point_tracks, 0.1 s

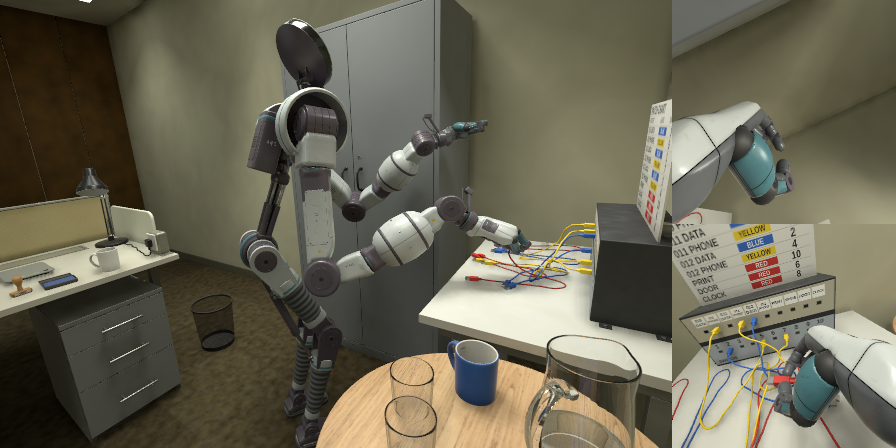R 562 80 1051, 63 56 54, 55 17 -82, 1, tips 25 42 133, 27 72 135, 9 56 79. L 590 -395 1293, 78 -8 -63, -60 24 -77, 7, tips 24 -39 133, 26 -78 135, 9 -54 93. Base. Camera 1251, -7 -97 -24
0: (498.3, 227.4, 0.986)
1: (509.0, 247.5, 1.059)
2: (515.6, 249.0, 1.042)
3: (0.025, 0.042, 0.133)
4: (0.027, 0.072, 0.135)
5: (0.009, 0.056, 0.079)
10: (455.3, 129.7, 1.368)
11: (485.3, 121.8, 1.283)
12: (487.0, 121.8, 1.303)
13: (0.024, -0.039, 0.133)
14: (0.026, -0.078, 0.135)
15: (0.009, -0.054, 0.093)
base: (0.000, 0.000, 0.000)

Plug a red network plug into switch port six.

0: (497.1, 224.0, 0.998)
1: (514.3, 246.1, 1.052)
2: (519.7, 247.9, 1.033)
3: (0.027, 0.061, 0.123)
4: (0.031, 0.054, 0.125)
10: (455.4, 129.6, 1.368)
11: (485.4, 121.8, 1.282)
12: (487.1, 121.7, 1.303)
13: (0.024, -0.040, 0.133)
15: (0.009, -0.054, 0.092)
